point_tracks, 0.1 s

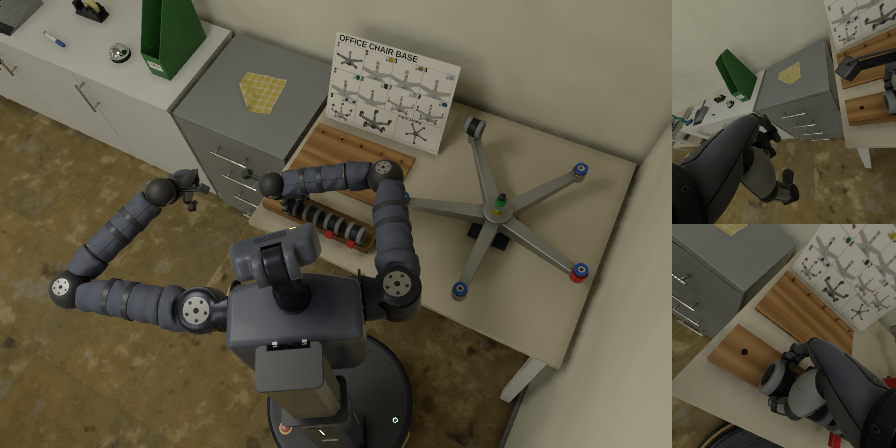R -134 -62 1708, 0 62 79, 50 -68 53, 47, tips 15 17 124, 24 77 126, 6 79 126, -10 40 63, -21 39 57. L -397 -80 1575, 11 46 88, 1 88 -47, 28, tips 16 -17 107, 16 -77 107, 6 -43 74, -10 -40 66, -21 -39 60. Base. Camera 2300, -11 -46 -88
0: (289.1, 176.5, 1.614)
1: (285.9, 210.1, 1.690)
2: (297.5, 195.9, 1.726)
3: (0.015, 0.017, 0.124)
4: (0.024, 0.077, 0.126)
5: (0.006, 0.079, 0.126)
6: (-0.010, 0.040, 0.063)
7: (-0.021, 0.039, 0.057)
10: (181.2, 172.0, 1.470)
11: (195.1, 202.2, 1.564)
12: (196.9, 187.8, 1.587)
13: (0.016, -0.017, 0.107)
14: (0.016, -0.077, 0.107)
15: (0.006, -0.043, 0.074)
16: (-0.010, -0.040, 0.066)
17: (-0.021, -0.039, 0.060)
base: (0.000, 0.000, 0.000)

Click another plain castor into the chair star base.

0: (289.1, 175.8, 1.610)
1: (287.3, 207.9, 1.691)
2: (296.3, 196.8, 1.718)
3: (0.020, 0.065, 0.105)
4: (0.021, 0.051, 0.119)
5: (0.006, 0.052, 0.116)
6: (-0.010, 0.040, 0.060)
7: (-0.020, 0.040, 0.054)
10: (181.3, 172.0, 1.470)
11: (195.1, 202.2, 1.564)
12: (197.0, 187.7, 1.587)
13: (0.015, -0.016, 0.107)
14: (0.016, -0.077, 0.108)
